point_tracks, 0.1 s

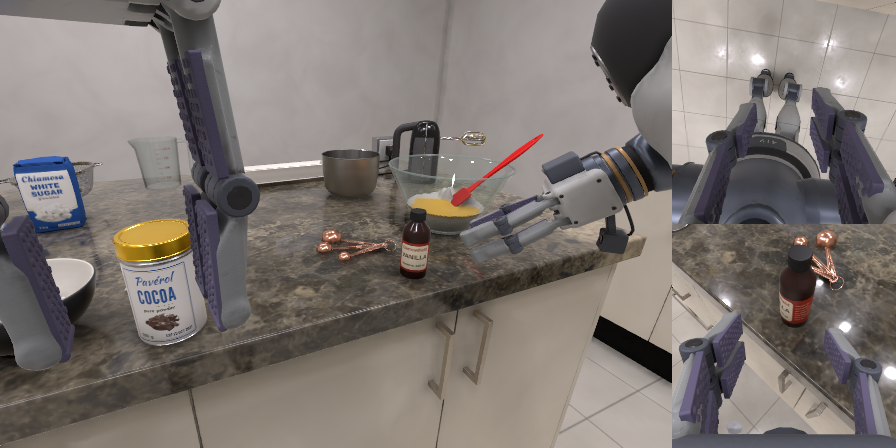R 200 13 462, -74 42 53, 42 -33 85, 68. L -75 22 126, 0 93 36, 85 -19 50, 46. Camera 274, 0 -93 -37
0: (578.2, 191.6, 0.399)
1: (478.6, 244.5, 0.425)
2: (481.9, 221.7, 0.500)
10: (28.3, -140.5, 0.082)
11: (223.2, 261.0, 0.142)
12: (20.5, 311.1, 0.110)

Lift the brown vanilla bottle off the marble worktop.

0: (567.8, 207.2, 0.428)
1: (473.4, 250.0, 0.444)
2: (472.4, 226.6, 0.521)
10: (28.8, -140.5, 0.082)
11: (225.6, 274.7, 0.132)
12: (35.7, 291.8, 0.120)
